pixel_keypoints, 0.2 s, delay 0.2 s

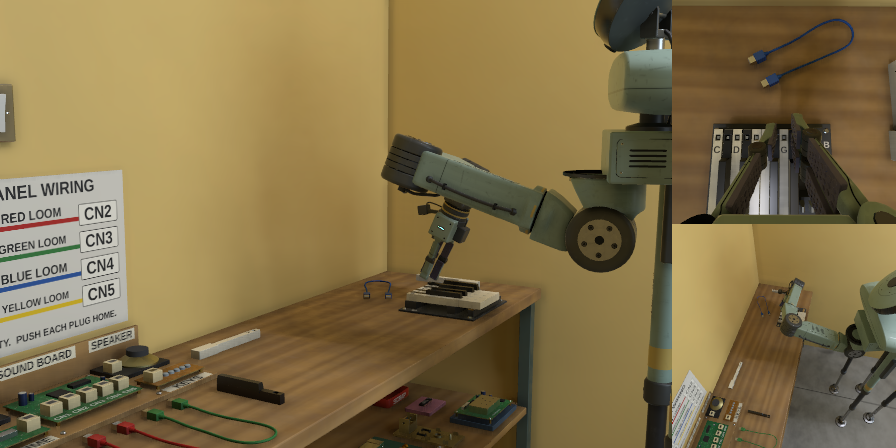R 219 110 1895, -34 88 33, 53 -12 84, 18. Base. Camera 440, 0 -99 -14

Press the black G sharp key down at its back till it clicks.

R611508501588577501594572501 B500500500
